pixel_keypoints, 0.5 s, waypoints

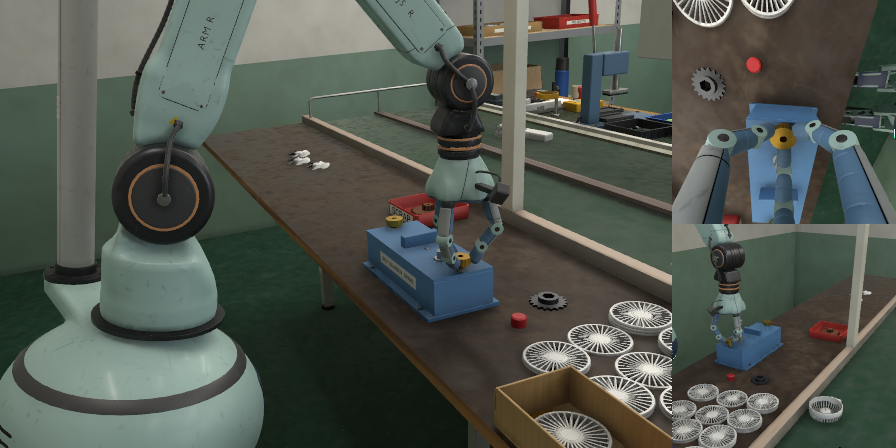R 181 45 964, 7 94 33, -99 3 10, 23, tips 0 -20 146, 16 10 146, -17 10 146. Camera 466, -7 -94 -33

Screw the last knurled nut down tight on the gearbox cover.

R622431502632550499612548504t500515493i485489491m517489490
